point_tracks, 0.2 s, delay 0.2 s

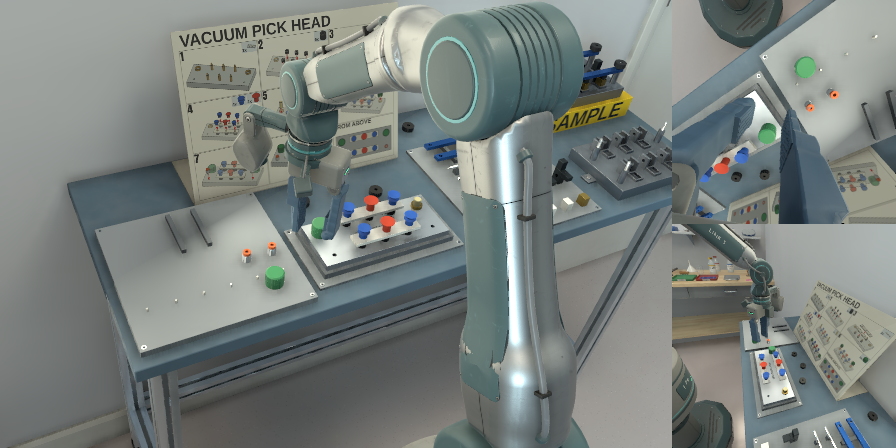R -53 -4 1096, -10 73 68, -93 -31 20, 37. Camera 824, 11 -73 -67
0: (306.9, 160.4, 1.014)
1: (318.0, 226.2, 1.090)
2: (284.7, 214.9, 1.101)

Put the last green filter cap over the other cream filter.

0: (297.4, 169.7, 0.996)
1: (310.1, 229.6, 1.082)
2: (273.5, 231.0, 1.071)
